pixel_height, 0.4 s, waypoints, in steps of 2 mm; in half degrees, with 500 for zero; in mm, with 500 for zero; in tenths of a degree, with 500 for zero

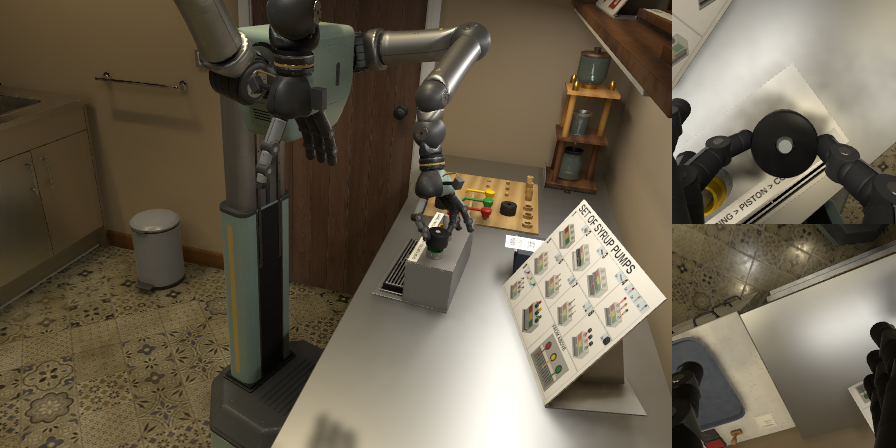R -57 306 826, 0 100 0, 58 0 82, 126, tips 0 -75 145, 23 74 147, 0 74 147, -23 74 147. L 262 578 1144, 15 94 -30, -90 0 -44, 46, tips 0 33 145, 23 -78 145, 0 -30 146, -23 -78 145. Base. Camera 1626, 2 44 90, 100 -3 0

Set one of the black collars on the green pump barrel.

R293164660500500500500 L436234519500500500486t500486497i500500500m500520495r500500500 B500500500
